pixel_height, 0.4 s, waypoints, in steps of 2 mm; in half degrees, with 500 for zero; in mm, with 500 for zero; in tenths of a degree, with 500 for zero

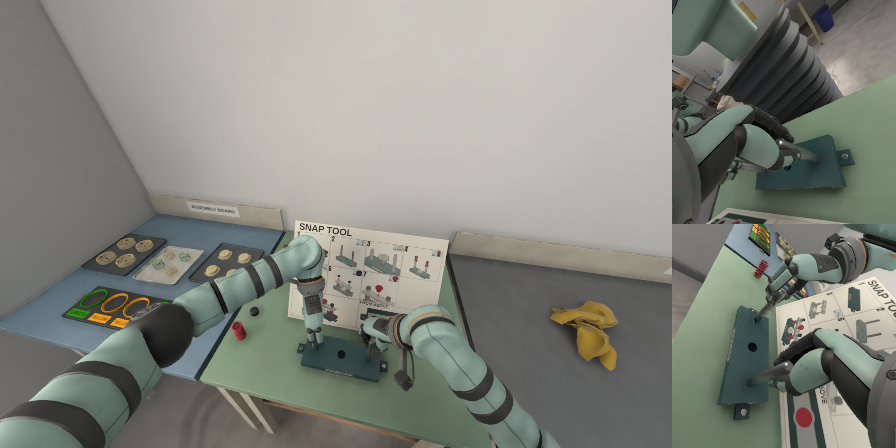R 89 552 251, 0 100 0, -72 0 70, 9, tips 10 27 104, 18 51 105, 3 48 104. L -50 551 277, 1 100 0, -27 0 96, 10, tips 15 -28 104, 18 -50 104, 3 -51 104. Base. Camera 1455, 1 61 79, 100 -1 0

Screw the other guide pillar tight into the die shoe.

R370344451500432500507t501496500i500504500m500504500 L313333452500432501505t498501499i500497500m500497500 B500500500
